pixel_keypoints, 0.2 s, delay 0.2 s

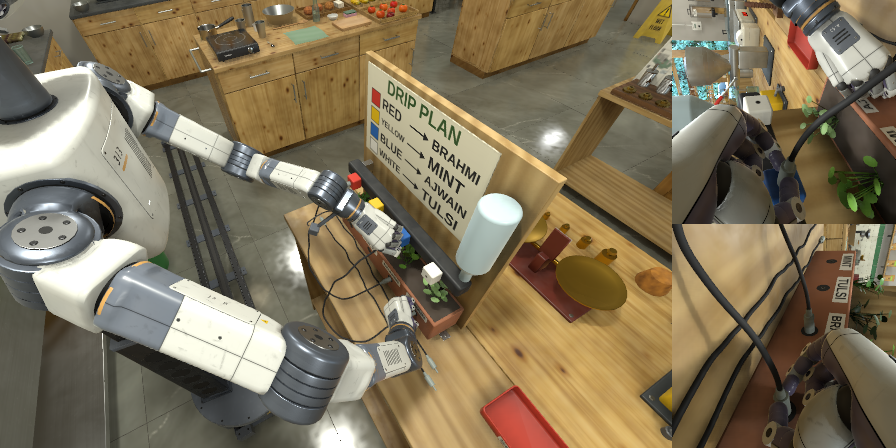R 207 248 868, 67 13 73, -49 -66 57, 2, tips 20 34 108, 18 57 108, 6 45 63, -10 44 56, -22 42 51. L 149 44 787, 68 20 71, -43 -68 60, 2, tips 20 -34 107, 18 -58 109, 6 -46 61, -10 -44 54, -22 -43 50. Base. Camera 885, -5 -64 -77

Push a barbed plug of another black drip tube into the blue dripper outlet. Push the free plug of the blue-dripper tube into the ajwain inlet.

R548637500576638497569625503t500497500i500503500m500500500r500500500l500500500 L528512500554518503560530497t500503500i499497500m500500500r500500500l501500501 B500500500
